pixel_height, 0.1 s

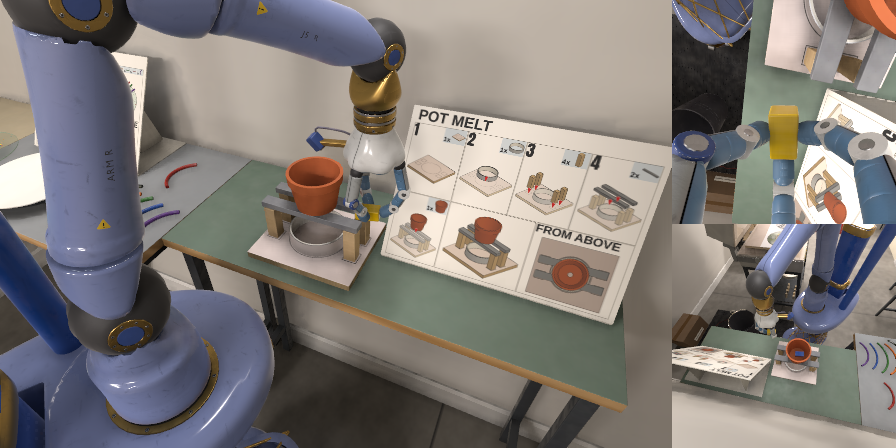R 48 424 537, 1 100 -1, 70 0 72, 22, tips 0 -19 146, 16 9 146, -16 9 145. Base. Camera 606, -2 65 76, 100 3 0

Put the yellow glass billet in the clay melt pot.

R354183206500500501485t500508497i491492495m507496497
